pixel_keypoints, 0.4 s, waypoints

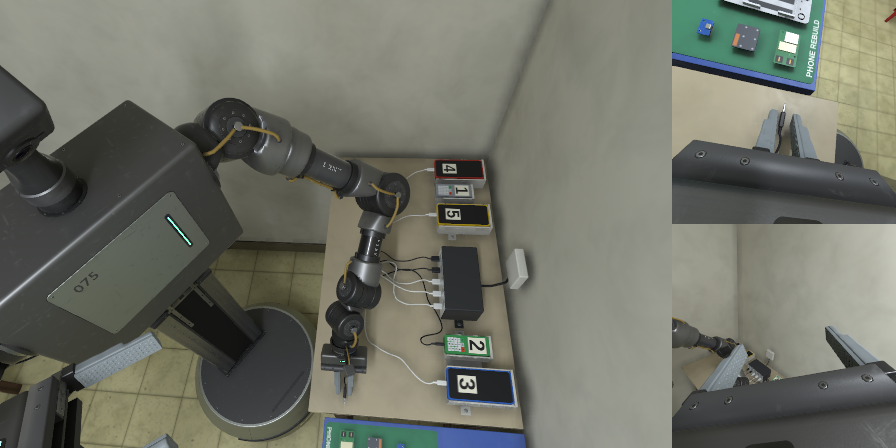R -162 147 344, 86 -43 26, 45 44 -78, 110. L 21 420 1003, 0 93 36, -99 -4 11, 19. Base. Camera 1104, -7 -51 -86

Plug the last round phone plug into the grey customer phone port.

R168863500 L508689510501745510515748509 B500500500
